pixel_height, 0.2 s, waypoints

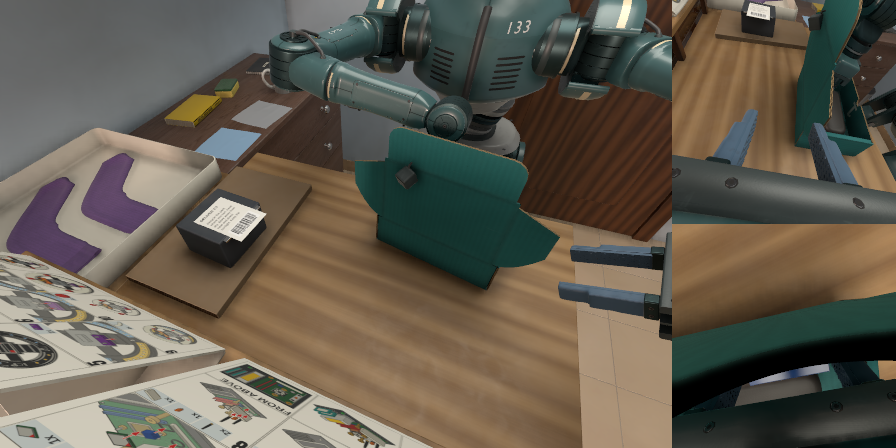R 137 475 437, -12 98 -17, -82 0 58, 79. L 271 343 230, -71 46 53, 59 0 80, 55. Base. Camera 526, -4 73 69, 100 5 0

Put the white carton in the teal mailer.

R415233028500500500498 L576271183 B500500500
